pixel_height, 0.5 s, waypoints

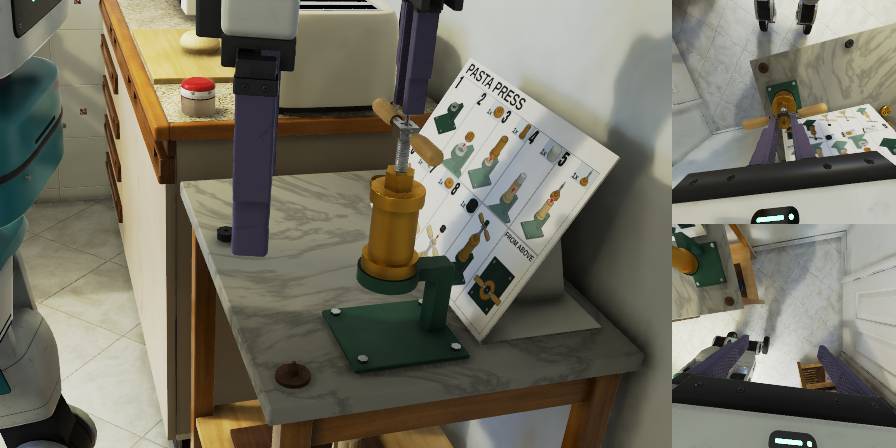R -38 286 599, 0 100 0, 3 0 -100, 128. L 112 323 964, 0 100 0, -23 0 97, 23. Base. Camera 658, 4 45 89, 100 -8 0

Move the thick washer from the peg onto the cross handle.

R255193373500500500500 L406104327500469500492 B500500500
